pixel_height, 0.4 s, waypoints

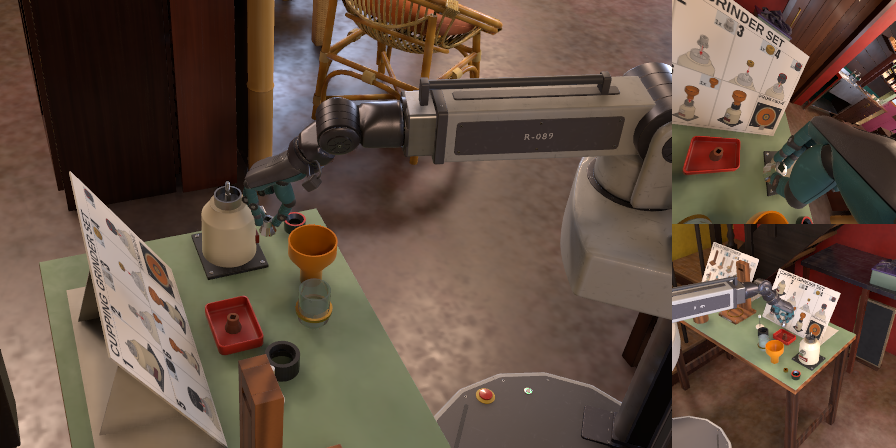R -62 939 1127, 2 100 -1, -96 2 27, 13, tips 15 33 121, 24 60 122, 6 61 122, -8 29 64, -17 32 56. Camera 1132, 4 64 77, 100 -6 0

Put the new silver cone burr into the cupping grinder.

R239176215500431502487t502520492i498490497m499490496r500500499l501500501
